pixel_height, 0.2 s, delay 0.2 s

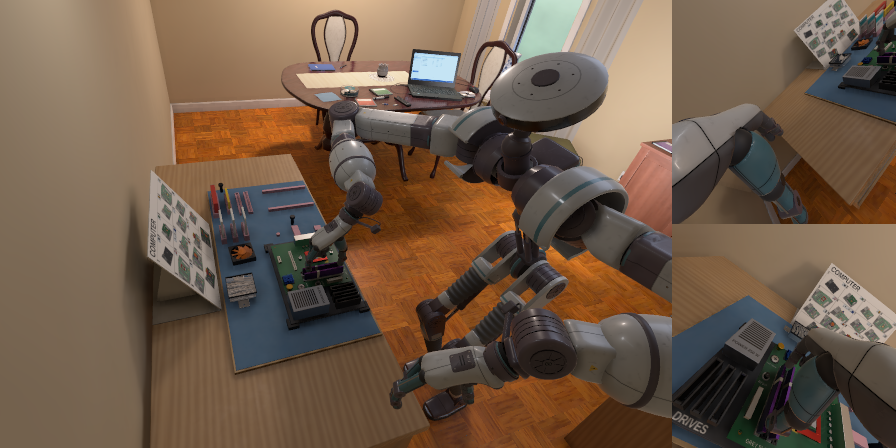R 37 853 851, 0 100 0, -94 0 -34, 58, tips 21 5 153, 21 112 155, 9 54 93. L 254 712 364, 1 100 -1, 100 -1 -1, 119, tips 22 14 152, 30 -130 154, 6 -130 154. Base. Camera 949, 5 63 78, 100 -9 0

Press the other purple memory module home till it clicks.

R323262098500500500499t500500500i500499500m500500500 L432395237500500500500 B500500500
